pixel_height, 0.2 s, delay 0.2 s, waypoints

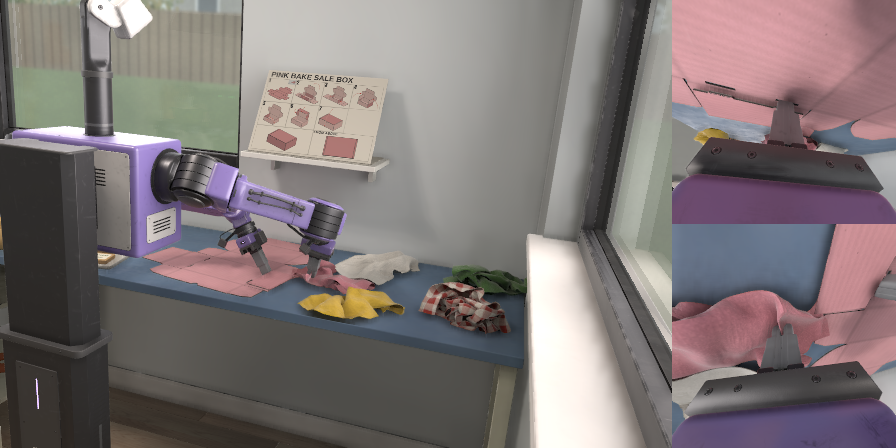R -31 604 1705, -12 95 28, -95 -20 24, 3. L -176 610 1718, 50 85 -15, 31 -1 95, 0. Base. Camera 629, 2 25 97, 100 -7 0

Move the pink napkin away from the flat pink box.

R317273021498500497497 L263273001501499504501 B500500500
